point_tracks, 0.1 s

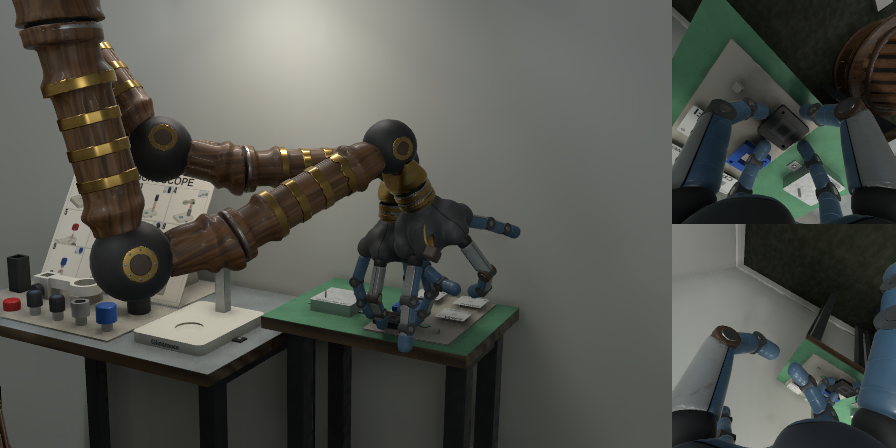R 210 113 1449, 46 81 37, -60 -2 80, 24, tips 0 -22 163, 146 0 157, 0 22 163, -146 0 157. L 105 166 1673, -1 98 22, -48 19 -86, 67, tips 0 43 179, 43 0 179, 0 -43 179, -43 0 179. Base. Camera 1367, 1 -97 -23
0: (434.0, 233.1, 1.405)
1: (475.1, 294.3, 1.432)
2: (455.7, 292.0, 1.467)
3: (0.000, -0.022, 0.163)
4: (0.146, 0.000, 0.157)
5: (0.000, 0.022, 0.163)
6: (-0.146, 0.000, 0.157)
10: (393.2, 249.7, 1.646)
11: (381.4, 318.9, 1.636)
12: (401.4, 306.1, 1.710)
13: (0.000, 0.043, 0.179)
14: (0.043, 0.000, 0.179)
15: (0.000, -0.043, 0.179)
16: (-0.043, 0.000, 0.179)
base: (0.000, 0.000, 0.000)

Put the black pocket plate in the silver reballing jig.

0: (434.0, 233.1, 1.405)
1: (475.2, 294.4, 1.431)
2: (455.6, 292.0, 1.467)
10: (393.1, 251.4, 1.648)
11: (381.4, 320.5, 1.637)
12: (401.5, 307.6, 1.711)
